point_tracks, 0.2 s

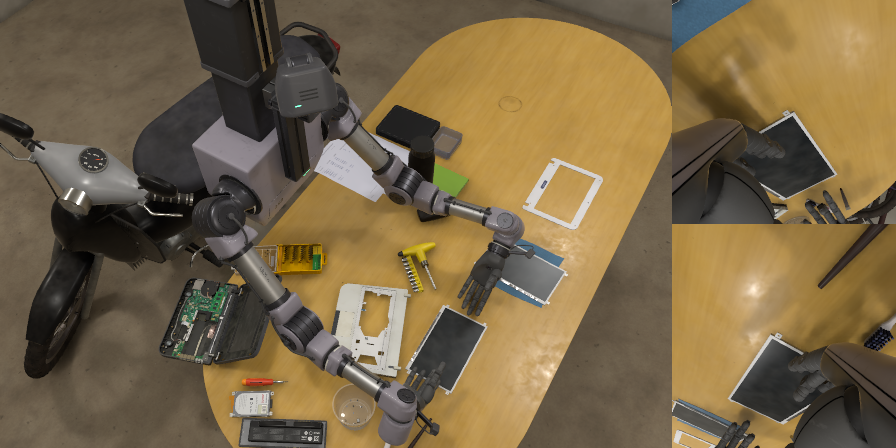R 266 382 1672, 58 -73 35, 0 43 90, 96, tips 15 -12 123, 28 124 115, 5 100 125, -18 125 114, -40 102 103. L 401 208 1785, -47 65 -60, 12 -62 -77, 96, tips 15 12 123, 27 -111 122, 5 -128 120, -17 -112 120, -40 -101 104. Base. Camera 1695, -6 -59 -80
0: (412.7, 409.1, 1.630)
1: (441.1, 365.3, 1.620)
2: (434.8, 375.4, 1.725)
3: (0.015, -0.012, 0.123)
4: (0.028, 0.124, 0.115)
5: (0.005, 0.100, 0.125)
6: (-0.018, 0.125, 0.114)
7: (-0.040, 0.102, 0.103)
10: (494.0, 268.2, 1.856)
11: (486.2, 286.8, 1.740)
12: (473.8, 309.1, 1.830)
13: (0.015, 0.012, 0.123)
14: (0.027, -0.111, 0.122)
15: (0.005, -0.128, 0.120)
16: (-0.017, -0.112, 0.120)
17: (-0.040, -0.101, 0.104)
base: (0.000, 0.000, 0.000)

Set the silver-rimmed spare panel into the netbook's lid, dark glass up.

0: (411.4, 409.4, 1.631)
1: (438.4, 364.5, 1.625)
2: (433.1, 376.3, 1.727)
6: (-0.018, 0.124, 0.114)
7: (-0.039, 0.102, 0.103)
10: (493.5, 267.0, 1.860)
11: (483.9, 285.7, 1.746)
12: (473.2, 307.9, 1.836)
14: (0.026, -0.111, 0.122)
16: (-0.016, -0.111, 0.120)
17: (-0.040, -0.102, 0.103)
